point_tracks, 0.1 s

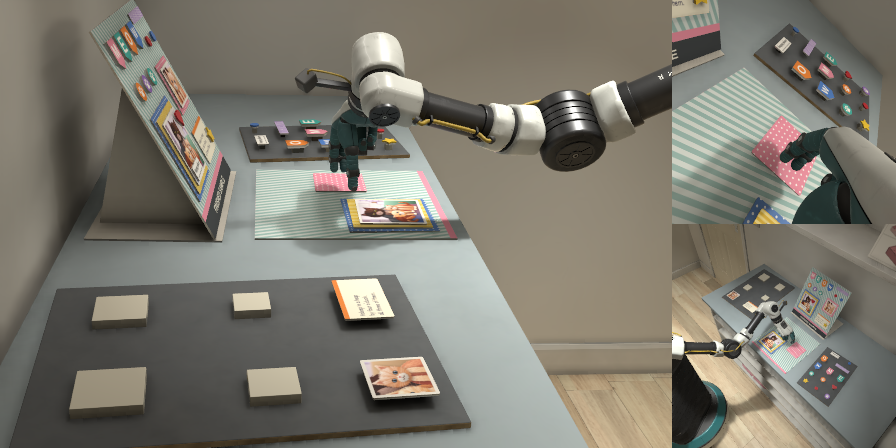R 16 -83 1354, -3 94 35, -22 -35 91, 83, tips 15 -2 125, 23 97 125, 6 97 125, -10 40 66, -22 39 59. Base. Camera 506, 4 -92 -39
0: (347.6, 99.3, 1.312)
1: (352.6, 181.7, 1.307)
2: (337.8, 163.2, 1.401)
3: (0.015, -0.002, 0.125)
4: (0.023, 0.097, 0.125)
5: (0.006, 0.097, 0.125)
6: (-0.010, 0.040, 0.066)
7: (-0.022, 0.039, 0.059)
base: (0.000, 0.000, 0.000)

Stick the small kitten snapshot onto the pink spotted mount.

0: (351.2, 106.1, 1.260)
1: (361.7, 191.7, 1.257)
2: (336.2, 172.2, 1.347)
3: (0.015, -0.001, 0.125)
4: (0.024, 0.096, 0.125)
5: (0.006, 0.096, 0.125)
7: (-0.021, 0.039, 0.060)
